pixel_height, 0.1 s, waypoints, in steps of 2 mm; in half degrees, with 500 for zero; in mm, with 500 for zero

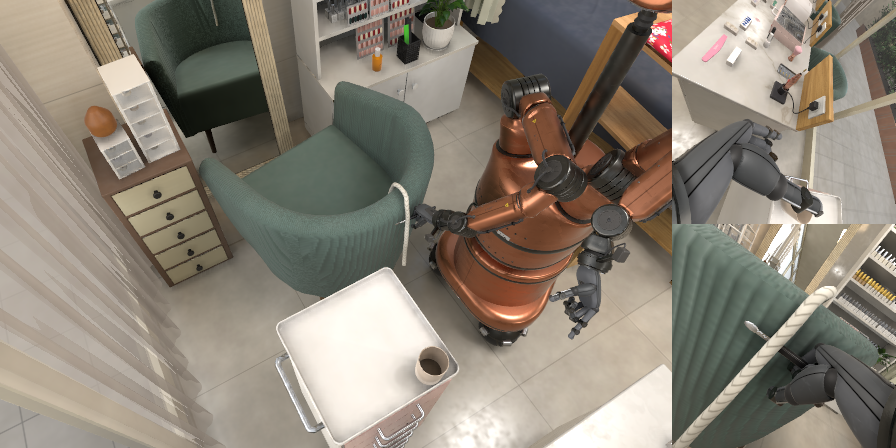R 218 1307 847, -38 92 8, -42 -25 87, 0, tips 12 30 105, 19 38 45, 4 37 42, -10 36 43. L 441 922 364, -84 20 -51, -49 -68 54, 61, tips 13 11 103, 13 -89 104, 5 -36 62, -8 -34 56. Camera 1971, -2 84 54, 100 3 0

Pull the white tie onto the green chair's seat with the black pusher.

R411222333500500500501t500501500i500501499m500501500r500501500 L562316525500500500499t500500500i500501500m501501499r500500500
